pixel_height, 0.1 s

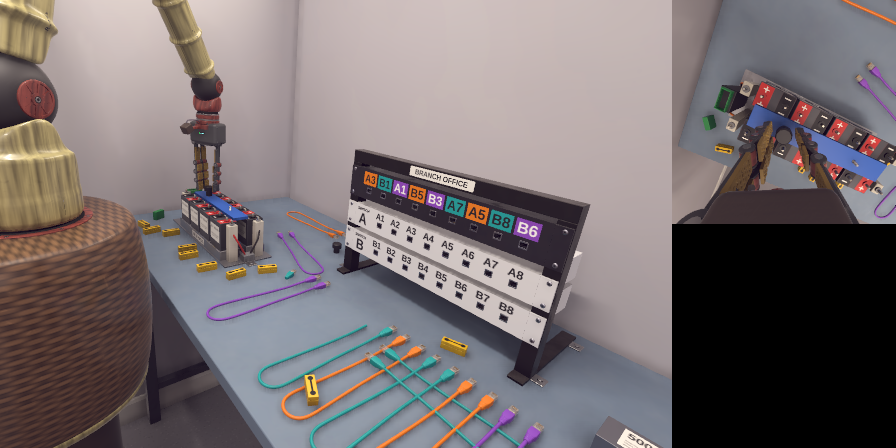R -358 293 1113, 0 100 0, 92 0 -38, 36. Base. Camera 440, 3 33 94, 100 -9 0

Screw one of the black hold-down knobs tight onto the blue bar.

R208182148500443500500 B500500500
